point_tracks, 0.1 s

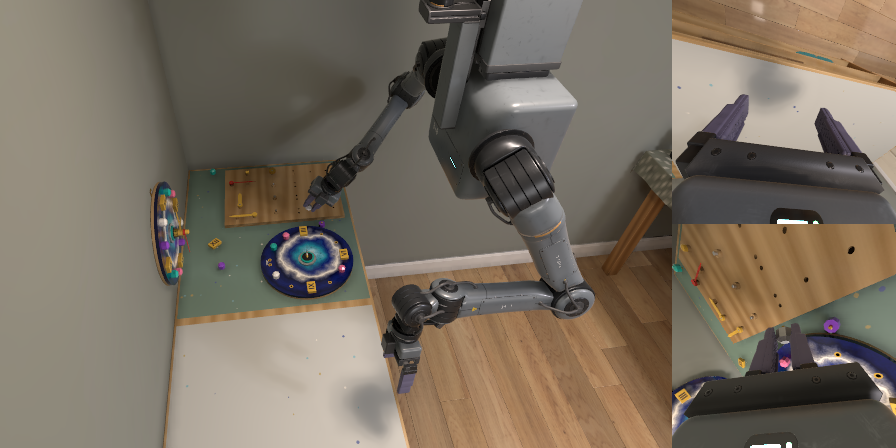R -86 -65 1672, -52 44 74, 82 51 27, 21. L 142 344 1159, -9 82 56, 23 56 -80, 94. Base. Camera 1233, 3 -70 -71
0: (327.5, 186.7, 1.583)
1: (304.6, 200.8, 1.666)
2: (314.7, 207.1, 1.678)
10: (403.9, 333.3, 1.092)
11: (403.5, 389.0, 1.114)
12: (387.9, 350.3, 1.204)
base: (0.000, 0.000, 0.000)

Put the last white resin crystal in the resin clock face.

0: (331.0, 185.8, 1.579)
1: (310.7, 204.8, 1.659)
2: (315.3, 208.7, 1.660)
10: (403.9, 333.3, 1.092)
11: (403.6, 389.0, 1.114)
12: (387.9, 350.3, 1.204)
